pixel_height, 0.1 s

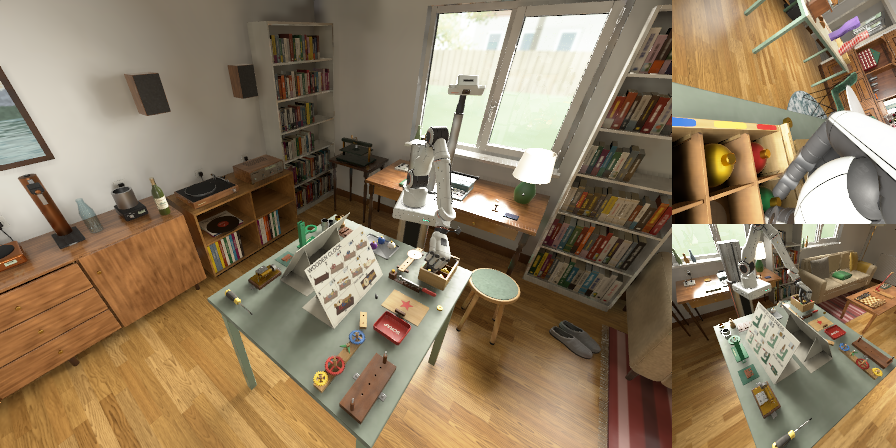R 470 1000 1064, -39 92 -5, 3 -4 -100, 1, tips 21 49 177, 23 81 179, 9 63 97, -14 58 86, -30 57 78. Base. Camera 1064, -1 56 83, 100 1 0

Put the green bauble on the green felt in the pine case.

R429268064500500500504t500498500i500502500m500500500r500500500l500500500 B500500500
